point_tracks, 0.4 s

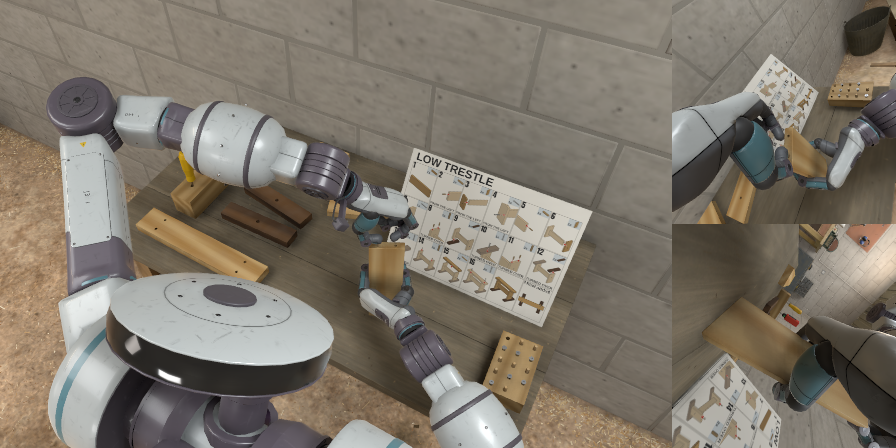R 120 97 1340, 23 -75 62, -97 -14 19, 25, tips 22 28 150, 30 80 151, 6 66 151. L 101 35 1213, 4 64 77, -95 25 -16, 4, tips 24 -42 130, 27 -78 135, 9 -54 93. Base. Camera 1222, -4 -64 -77
0: (377.6, 308.9, 1.265)
1: (396.8, 266.7, 1.335)
2: (377.6, 263.7, 1.344)
3: (0.022, 0.028, 0.150)
4: (0.030, 0.080, 0.151)
5: (0.006, 0.066, 0.151)
10: (385.1, 201.1, 1.121)
11: (378.1, 241.1, 1.211)
12: (388.9, 238.2, 1.215)
13: (0.024, -0.042, 0.130)
14: (0.027, -0.078, 0.135)
15: (0.009, -0.054, 0.093)
base: (0.000, 0.000, 0.000)

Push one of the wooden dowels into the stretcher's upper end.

0: (377.0, 308.7, 1.265)
1: (393.0, 266.0, 1.337)
2: (380.4, 264.1, 1.343)
3: (0.025, 0.071, 0.136)
4: (0.030, 0.065, 0.148)
5: (0.006, 0.057, 0.148)
10: (385.0, 204.6, 1.132)
11: (376.2, 244.5, 1.221)
12: (391.3, 240.3, 1.227)
13: (0.025, -0.031, 0.140)
15: (0.009, -0.054, 0.092)
